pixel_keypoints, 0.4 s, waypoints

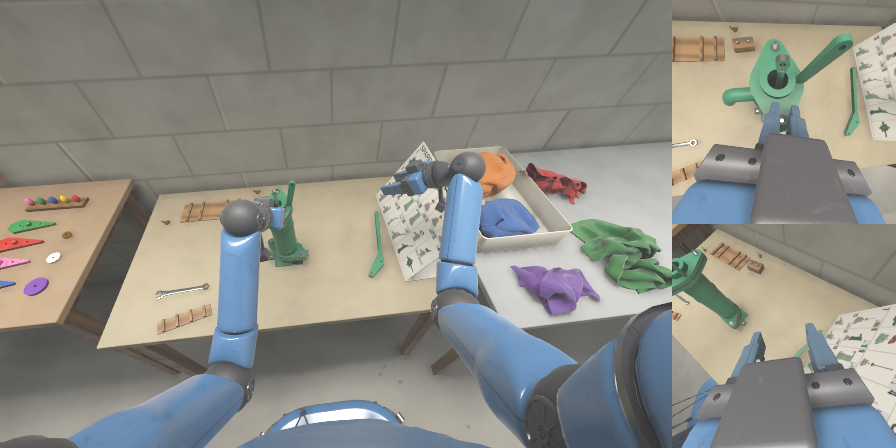R 165 -118 798, -60 4 80, 62 -61 49, 60. L -165 -21 750, 7 -5 100, 99 9 -7, 15. Base. Camera 856, 0 -63 -78

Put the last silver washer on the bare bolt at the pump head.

R590428501549449503561429498 L424487496444487497434485496 B500500500
